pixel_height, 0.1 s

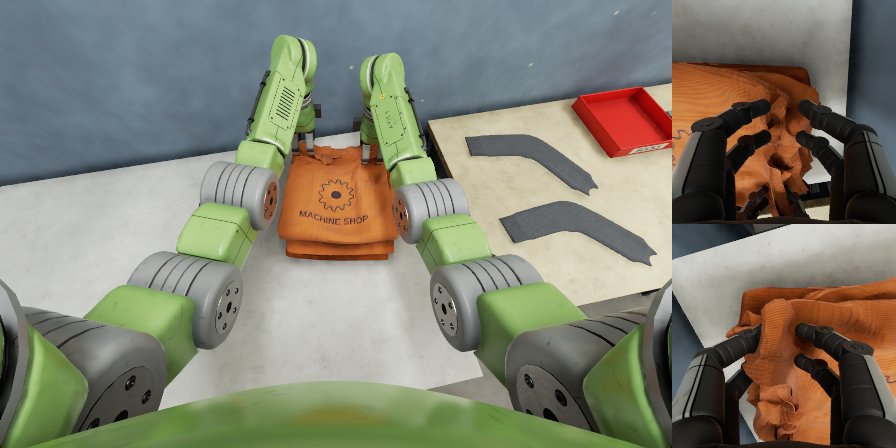R 94 675 557, 0 100 5, 1 5 -100, 23, tips 19 -20 147, 18 19 146, -18 19 146, -18 -19 146. L -83 646 566, 0 100 5, -1 -5 100, 26, tips 19 21 146, 18 -21 146, -18 -21 146, -18 21 146. Base. Head 0 63. Camera 774, 0 89 45, 100 0 0

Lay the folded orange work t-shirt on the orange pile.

R369153099500500500499t500500500i500500500m500500500r500501500 L304144121500500500498t500500501i500500501m500500501r500499501 B500500500
